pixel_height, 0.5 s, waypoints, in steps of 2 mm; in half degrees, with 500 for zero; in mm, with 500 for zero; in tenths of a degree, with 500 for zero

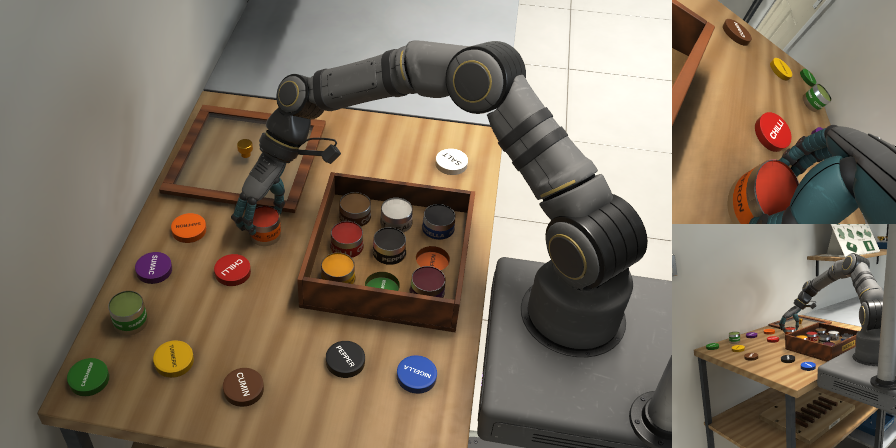R -126 1028 1012, 0 100 0, -73 0 -69, 45, tips 12 9 104, 18 67 105, 3 66 105. Base. Camera 1887, 0 72 70, 100 1 0

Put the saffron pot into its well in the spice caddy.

R272192465500500500485t502522496i499485498m500492499 B500500500
